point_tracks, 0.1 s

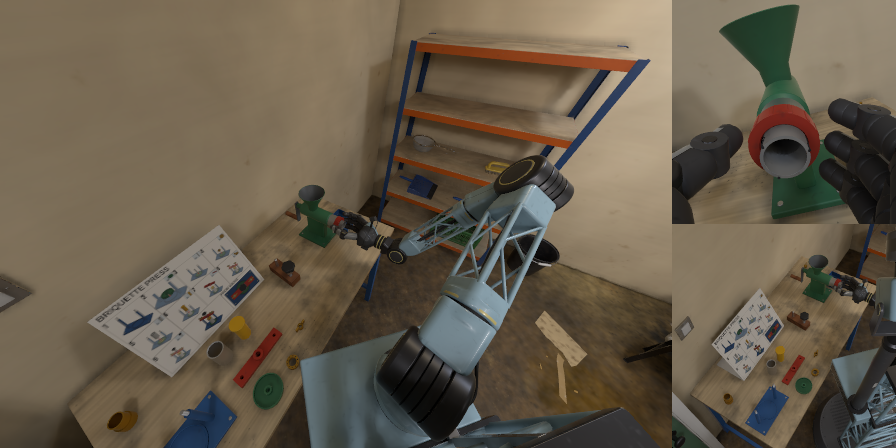R 22 1 1004, -84 -39 37, 51 -34 79, 72, tips 0 -49 176, 30 46 178, 0 47 178, -30 46 178. Camera 1694, 0 -69 -72
0: (363.7, 234.1, 0.959)
1: (334.6, 226.9, 0.968)
2: (344.7, 219.8, 1.041)
3: (0.000, -0.049, 0.176)
4: (0.030, 0.046, 0.178)
5: (0.000, 0.047, 0.178)
6: (-0.030, 0.046, 0.178)

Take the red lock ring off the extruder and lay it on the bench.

0: (363.7, 234.1, 0.959)
1: (335.6, 223.5, 0.963)
2: (343.7, 223.0, 1.046)
3: (0.000, -0.048, 0.176)
5: (0.000, 0.046, 0.178)
